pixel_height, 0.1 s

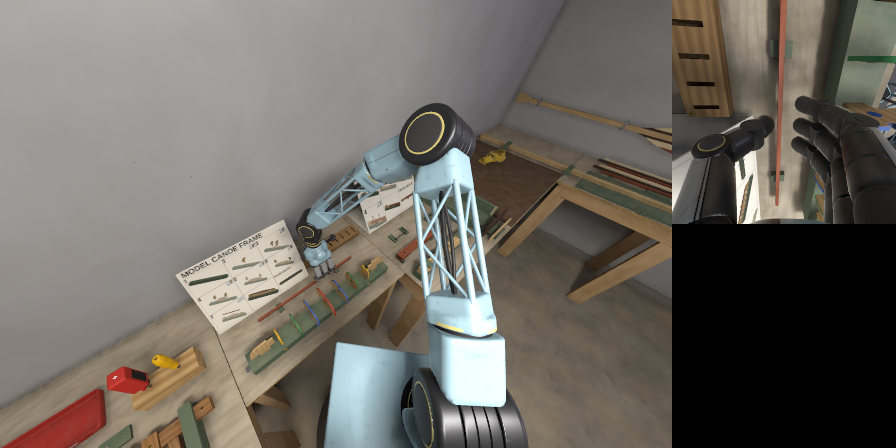R -74 850 500, 5 100 -6, 61 -8 -79, 23, tips 0 -24 175, 30 22 178, 0 22 178, -30 22 178. Base. Camera 951, 0 74 67, 100 0 0

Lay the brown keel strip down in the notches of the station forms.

R318270090500500500501t500500500i500500500m500500500r500500500 B500500500
